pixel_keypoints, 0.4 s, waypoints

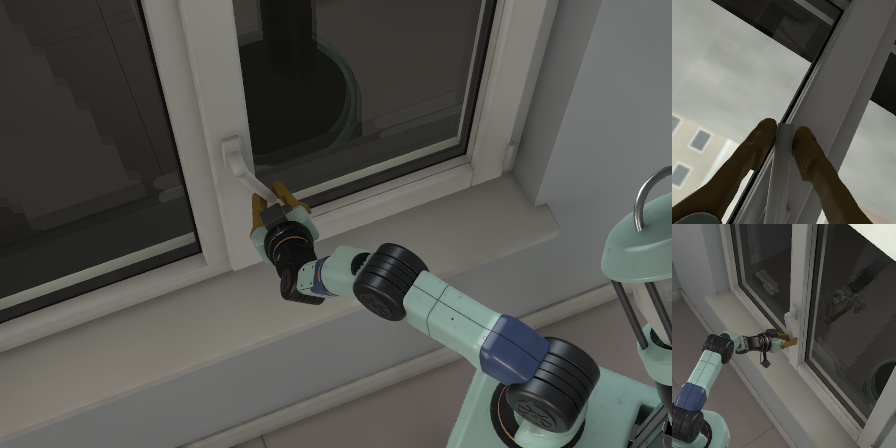R -98 -38 1677, -25 -53 81, -87 48 4, 16. Camera 2498, 0 -46 -89

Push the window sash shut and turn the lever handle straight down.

R435533503411472502399479498
